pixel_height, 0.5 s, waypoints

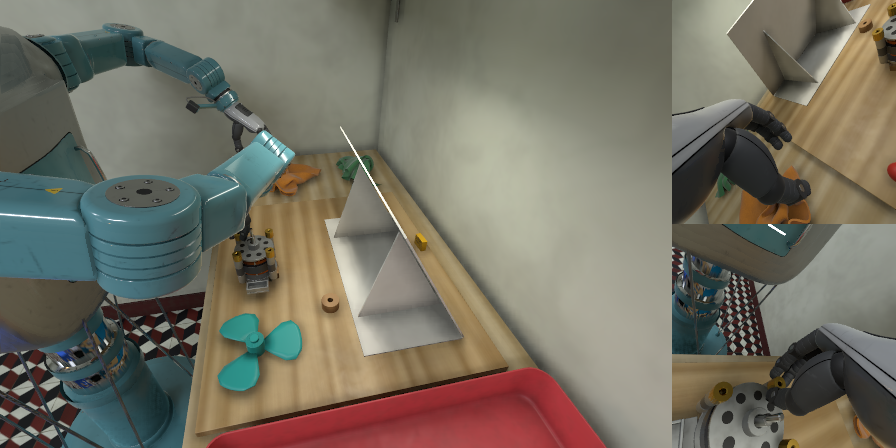R -209 433 548, 0 100 -1, -85 1 52, 10, tips 15 33 124, 24 58 125, 6 58 125. L -222 380 827, 0 100 0, -98 0 20, 53, tips 15 -13 124, 24 -80 125, 6 -81 125. Base. Camera 547, 0 60 80, 100 -1 0

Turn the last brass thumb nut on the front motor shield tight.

R237232114501593500490t501512497i499493498m500494497 L254154167500500500499t500500500i500500500m500501500 B500500500
